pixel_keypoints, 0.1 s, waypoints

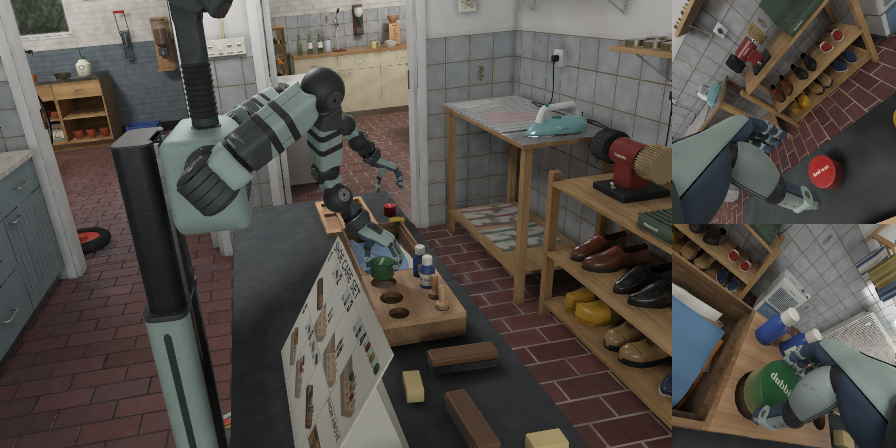R 115 97 1332, 8 92 39, 97 3 -25, 53, tips 12 5 105, 17 70 105, 3 71 106, -11 65 102. L 184 -127 1874, 8 92 39, -93 21 -30, 72, tips 12 3 104, 18 -82 106, 3 -82 106, -11 -82 103. Base. Camera 728, -8 -92 -39

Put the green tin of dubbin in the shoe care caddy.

R543493501534560499557562502t500521498i499487499m500492499r500498500 L550393500541447501563440499t500499500i500500500m500501500r500500500 B500500500
